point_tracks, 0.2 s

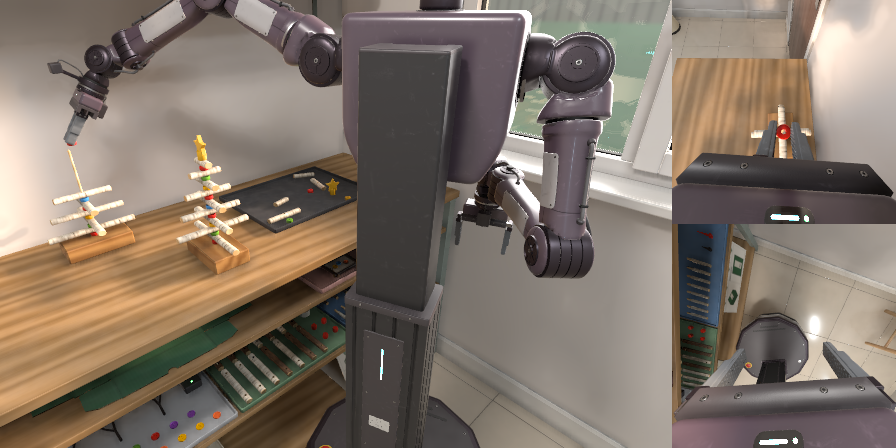R 393 56 1147, 1 89 46, 90 19 -39, 110. L -667 -216 1058, -45 89 8, -59 -37 72, 19. Base. Camera 611, -1 -88 -47
0: (486.0, 203.5, 1.091)
1: (455.1, 238.6, 1.172)
2: (504.5, 248.6, 1.122)
10: (88.7, 93.6, 1.048)
11: (68.3, 135.4, 1.072)
12: (70.5, 138.9, 1.044)
base: (0.000, 0.000, 0.000)

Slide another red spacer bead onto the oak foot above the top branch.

0: (485.9, 203.5, 1.091)
1: (455.0, 238.6, 1.172)
2: (504.4, 248.6, 1.122)
10: (84.0, 95.7, 1.046)
11: (64.1, 138.5, 1.063)
12: (65.2, 140.4, 1.048)
